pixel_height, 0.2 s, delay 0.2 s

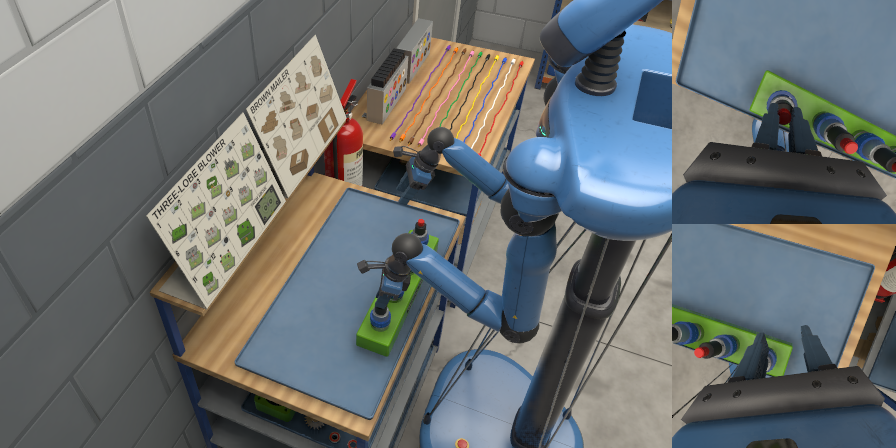R 184 1329 1428, -43 90 -2, -5 0 100, 47. L 102 1378 1062, -25 97 4, 15 0 99, 19. Base. Camera 1557, -1 71 70, 100 2 0

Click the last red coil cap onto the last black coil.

R402193228500500500500 L380302165500500499481 B500500500
